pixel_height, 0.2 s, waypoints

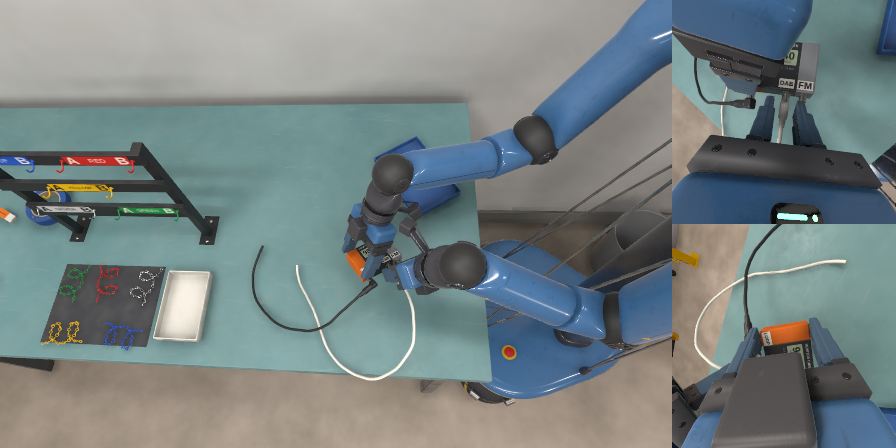R -27 870 336, -32 86 -40, -50 20 84, 69. L 51 872 307, -43 86 27, 85 29 43, 28. Camera 1006, -8 90 44, 100 9 0

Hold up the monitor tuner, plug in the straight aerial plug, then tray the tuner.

R358258137500500500490 L395271134
